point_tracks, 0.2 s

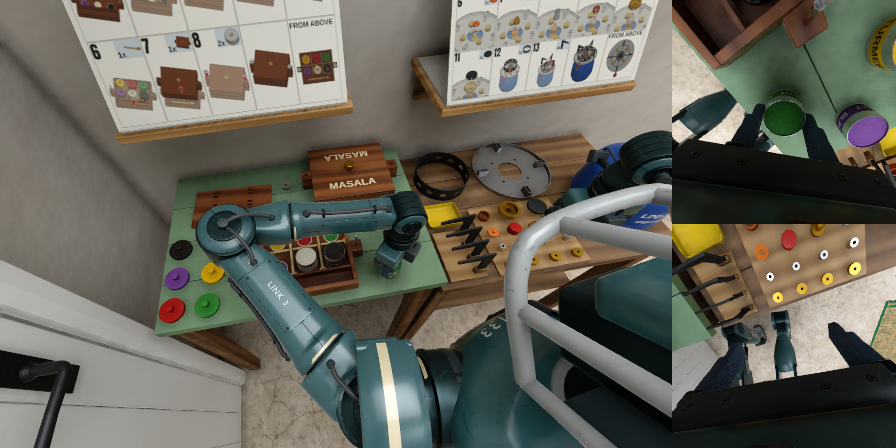R 462 19 606, 3 54 84, 100 -6 1, 110. L 131 93 704, 3 54 84, 58 -69 43, 50. Base. Camera 686, -3 -54 -84
0: (606.4, 195.6, 0.505)
1: (531.2, 234.4, 0.605)
2: (594.9, 230.3, 0.606)
10: (398.3, 236.6, 0.603)
11: (398.1, 251.4, 0.719)
12: (383.2, 273.8, 0.689)
base: (0.000, 0.000, 0.000)

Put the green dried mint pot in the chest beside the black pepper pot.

10: (398.2, 236.6, 0.603)
11: (397.0, 253.0, 0.717)
12: (384.4, 272.0, 0.691)
